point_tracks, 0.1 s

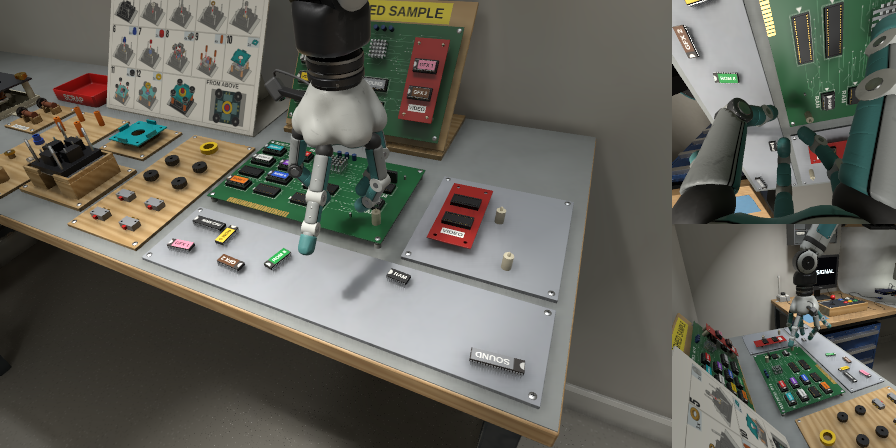R 11 -39 559, 7 76 64, 100 -1 -9, 36, tips 0 -25 147, 113 -36 129, 15 21 147, -15 21 147, -109 -35 133. Camera 406, -7 -77 -64
0: (337.1, 104.4, 0.482)
1: (321.7, 193.1, 0.561)
2: (365.2, 192.3, 0.556)
3: (0.000, -0.025, 0.147)
4: (0.113, -0.036, 0.129)
5: (0.015, 0.021, 0.147)
6: (-0.015, 0.021, 0.147)
7: (-0.109, -0.035, 0.133)

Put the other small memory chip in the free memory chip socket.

0: (361.0, 121.3, 0.449)
1: (343.4, 209.4, 0.534)
2: (387.6, 216.6, 0.517)
3: (0.000, -0.026, 0.146)
4: (0.113, -0.037, 0.129)
5: (0.015, 0.022, 0.147)
7: (-0.113, -0.036, 0.129)
